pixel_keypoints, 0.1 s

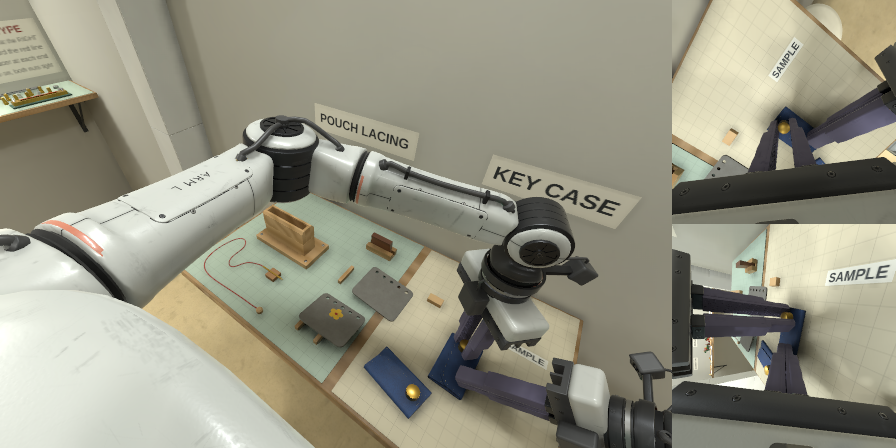R 202 237 461, -66 7 75, 44 85 31, 0. L 219 201 502, 0 74 67, 13 66 -74, 19. Base. Camera 510, 0 -75 -67

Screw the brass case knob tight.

R722775505626722503631738506 L653617500631702489626655511 B500500500
